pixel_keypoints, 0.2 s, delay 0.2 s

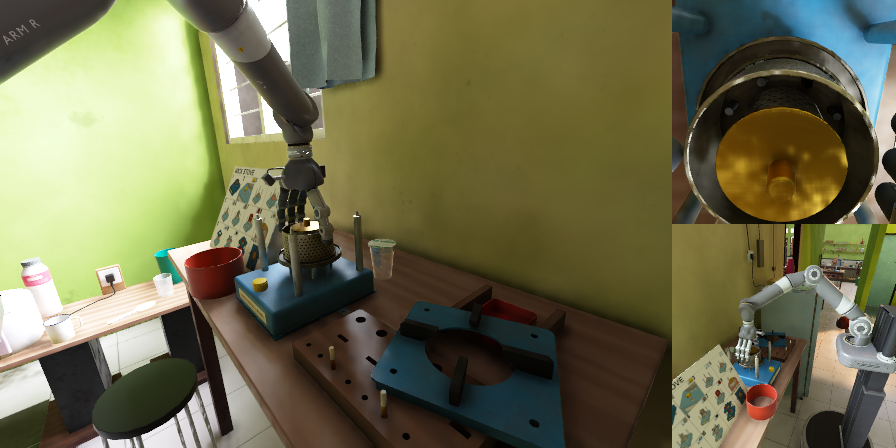R -72 11 762, 7 96 28, -60 -19 78, 145, tips 0 -85 176, 30 83 178, 0 83 178, -30 83 178. Base. Camera 400, -7 -96 -28

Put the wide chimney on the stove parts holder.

R466435500487514509457496492t500508500i500490500m500490500r500490500 B500500500
